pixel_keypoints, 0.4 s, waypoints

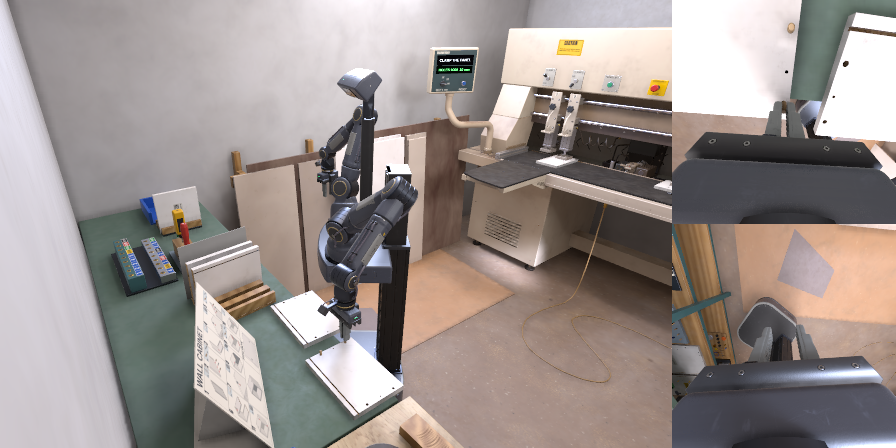R -43 -162 2174, 0 90 43, 73 -30 62, 34. L 29 362 1325, 1 90 43, -57 -35 74, 6. Base. Camera 946, -1 -90 -43

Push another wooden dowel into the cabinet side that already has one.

R491421500 L508622502507665499509670505 B500500500
